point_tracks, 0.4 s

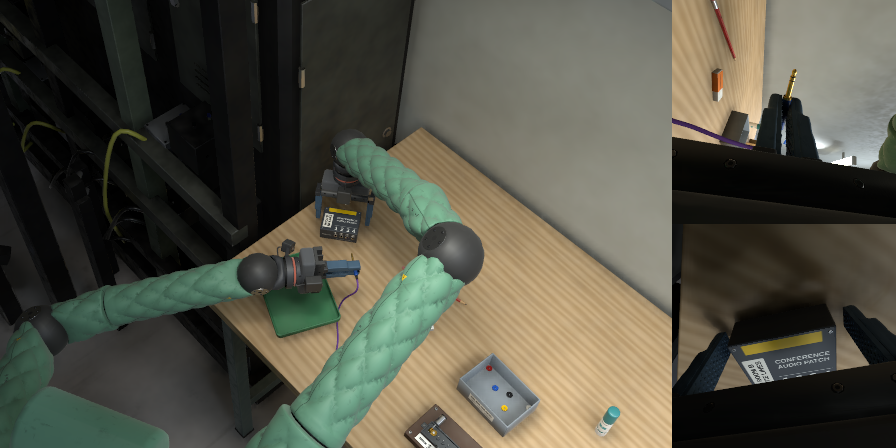R 17 -19 2073, -7 73 68, 99 15 -7, 110. L 39 95 1848, 98 -5 20, 12 -61 -78, 6. Camera 1665, 4 -60 -80
0: (346.0, 177.2, 1.991)
1: (315.9, 210.9, 2.077)
2: (368.6, 219.1, 2.068)
10: (298.2, 270.4, 1.825)
11: (353.9, 263.3, 1.838)
12: (352.2, 270.2, 1.859)

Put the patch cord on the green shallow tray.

0: (347.0, 166.4, 1.960)
1: (316.4, 201.1, 2.047)
2: (369.9, 209.4, 2.038)
10: (307.8, 271.9, 1.813)
11: (363.1, 267.9, 1.835)
12: (361.1, 273.1, 1.851)
